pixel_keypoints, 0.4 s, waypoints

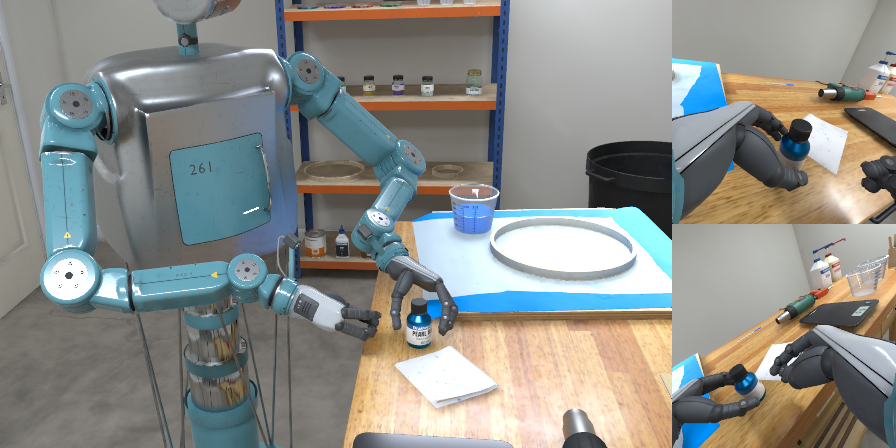R 62 162 1183, 85 25 47, 38 33 -86, 0, tips 15 56 119, 25 47 123, 3 50 122. L 148 176 1235, -12 85 -50, -98 -3 19, 64, tips 15 -7 124, 21 -86 126, 4 -86 125. Camera 660, -4 -93 -37

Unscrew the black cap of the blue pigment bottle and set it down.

R474620500t499488503i501506504m501506503 L600446483563525487610533477t500501500i500499500m500500500
